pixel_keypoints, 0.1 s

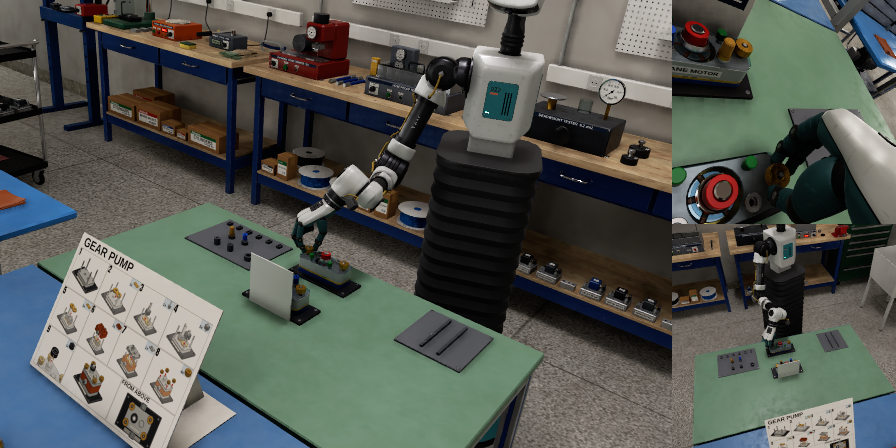R -75 64 1791, -10 90 42, -97 0 -22, 16, tips 13 31 124, 24 62 125, 5 61 125, -10 43 56, -22 41 51. Base. Camera 905, 9 -90 -43

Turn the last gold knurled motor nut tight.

R476474500478533499467533500t499499500i500502500m500502500r500500500l501499501 B500500500
